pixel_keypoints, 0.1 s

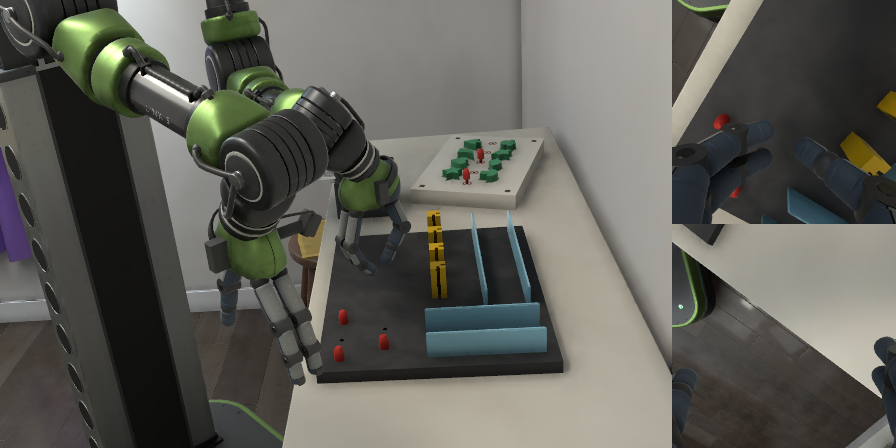R -77 123 893, 10 90 43, 63 27 -73, 126, tips 0 -75 146, 12 74 147, -12 74 147. L 58 50 1200, 10 90 43, 89 -28 37, 15, tips 0 16 145, 12 -16 147, -12 -15 147. Base. Camera 656, -11 -90 -42

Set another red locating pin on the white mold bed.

R412521500 L510478442531590444505601446t500500500i500500500m500500500 B500500500
